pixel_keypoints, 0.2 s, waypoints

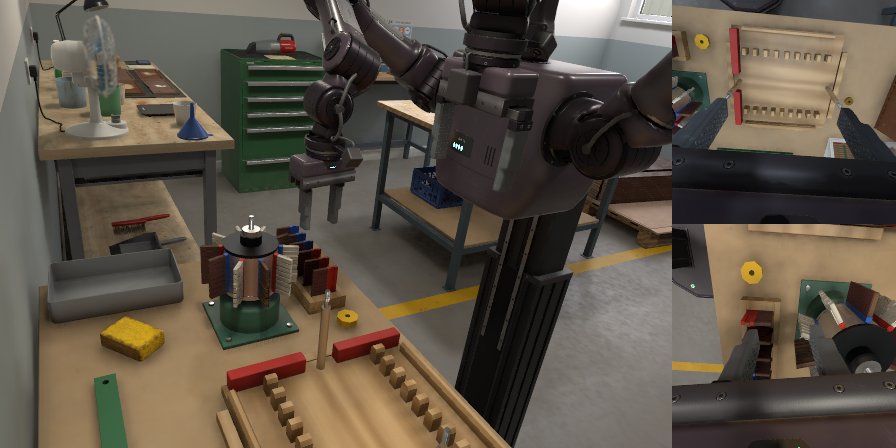R -31 -9 908, -9 90 42, -80 19 -56, 50. L 166 -75 628, -9 90 43, 46 42 -79, 110. Base. Camera 609, 9 -90 -43

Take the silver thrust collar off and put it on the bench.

R455383489469475490435486490 L651261500668437500599386500 B500500500
